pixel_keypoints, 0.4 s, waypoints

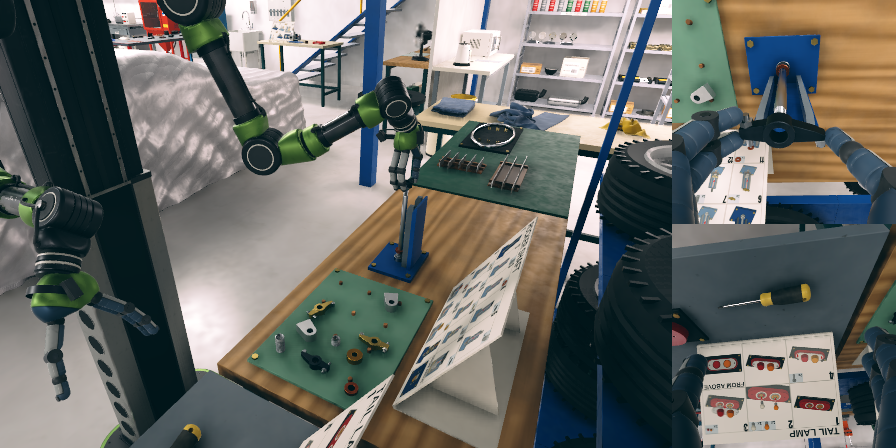R -357 207 649, 49 86 16, 50 -43 75, 126, tips 0 -75 146, 12 74 147, -12 74 147. L 191 -117 1097, 8 90 43, 59 -39 70, 67, tips 0 43 145, 12 -42 146, -12 -42 146. Base. Camera 1581, 1 -87 -49

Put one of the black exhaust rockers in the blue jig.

R227600500226744500312652500t500500500i500500500m500500500 L557437575571490553559505564t500491499i500508499m500507499 B500500500
